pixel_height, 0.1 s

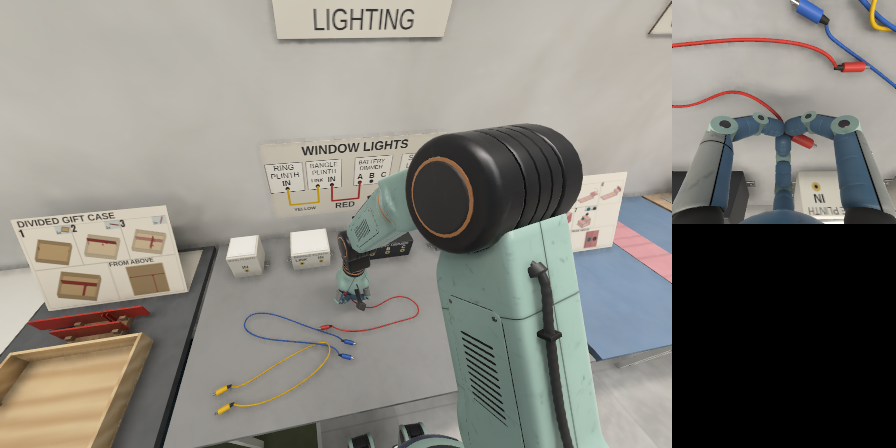R 44 648 361, -2 100 0, -94 -2 33, 3, tips 0 -8 132, 9 4 132, -10 5 132. Base. Head -9 43. Camera 705, 0 68 73, 100 0 0

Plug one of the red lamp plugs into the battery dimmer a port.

R359291056501532500497t500502498i497499498m503499498 B500500500 E500500
